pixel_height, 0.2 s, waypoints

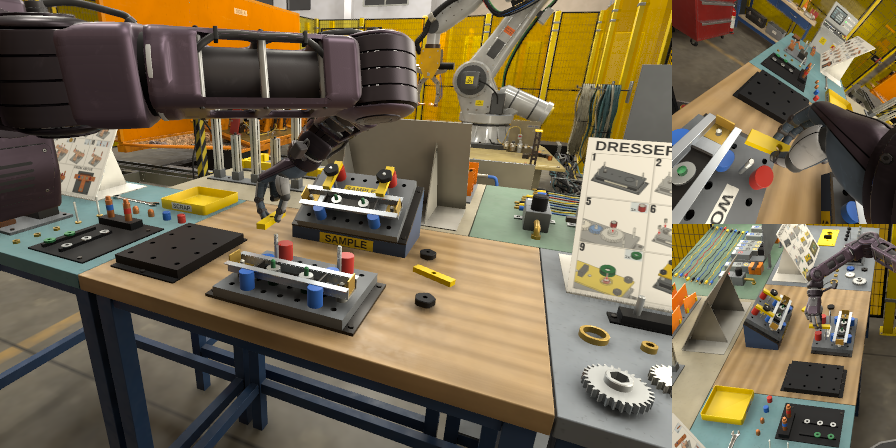R -116 252 732, -8 99 -15, -88 0 48, 13, tips 12 27 104, 20 51 105, 6 53 105, -8 35 48, -18 34 44. Base. Camera 366, 1 34 94, 100 -2 0

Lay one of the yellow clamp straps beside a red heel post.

R274218117499505500488t503524490i497487495m498489495r499501499l500501499 B500500500
